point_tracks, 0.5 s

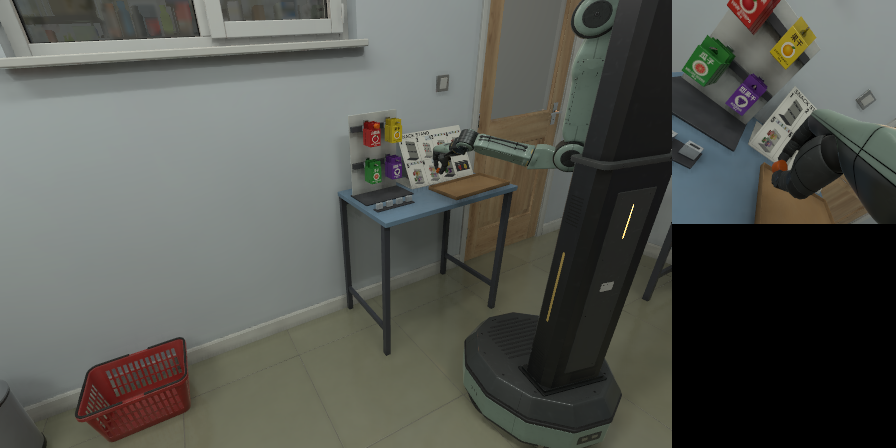R 478 -256 1544, 10 65 75, -29 -70 65, 6, tips 19 39 149, 21 73 150, 8 54 76, -13 51 67. Base. Camera 622, -8 -90 -43
0: (441.9, 146.5, 1.454)
1: (439.6, 169.5, 1.536)
2: (436.9, 166.2, 1.552)
3: (0.019, 0.039, 0.149)
4: (0.021, 0.073, 0.150)
5: (0.008, 0.054, 0.076)
6: (-0.013, 0.051, 0.067)
base: (0.000, 0.000, 0.000)

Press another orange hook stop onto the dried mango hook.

0: (436.2, 137.7, 1.393)
1: (427.3, 151.7, 1.509)
2: (425.6, 147.7, 1.512)
3: (0.020, 0.056, 0.144)
4: (0.023, 0.057, 0.145)
5: (0.008, 0.053, 0.077)
